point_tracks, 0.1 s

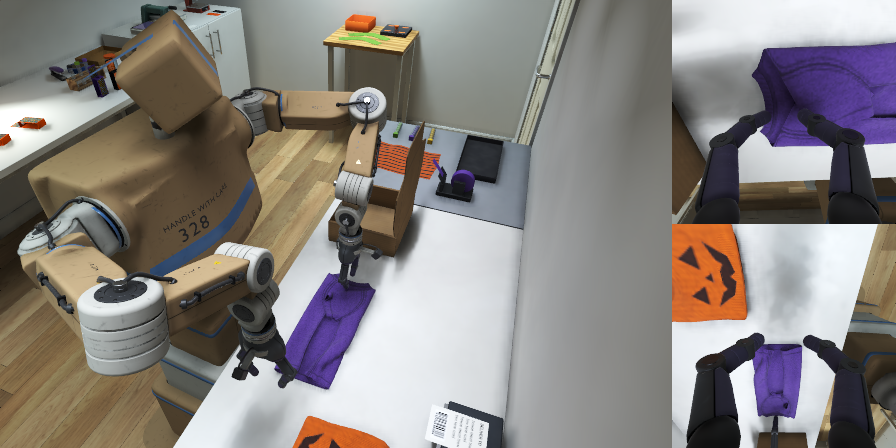R -135 302 875, 0 77 64, -92 -26 30, 45, tips 0 -31 146, 0 31 146. L 37 148 1220, 0 76 65, -40 60 -70, 30, tips 0 24 146, 0 -23 147. Base. Camera 947, 0 -76 -64
0: (260.6, 339.3, 0.798)
1: (281.5, 381.3, 0.865)
2: (252.9, 369.3, 0.885)
3: (0.000, -0.031, 0.146)
4: (0.000, 0.031, 0.146)
10: (349.2, 245.1, 1.142)
11: (345.0, 282.9, 1.202)
12: (351.8, 270.5, 1.238)
13: (0.000, 0.024, 0.146)
14: (0.000, -0.023, 0.147)
base: (0.000, 0.000, 0.000)

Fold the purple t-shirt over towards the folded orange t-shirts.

0: (260.6, 339.3, 0.798)
1: (281.4, 381.3, 0.866)
2: (252.8, 369.3, 0.886)
10: (349.4, 245.3, 1.144)
11: (345.0, 283.3, 1.203)
12: (351.8, 270.8, 1.239)
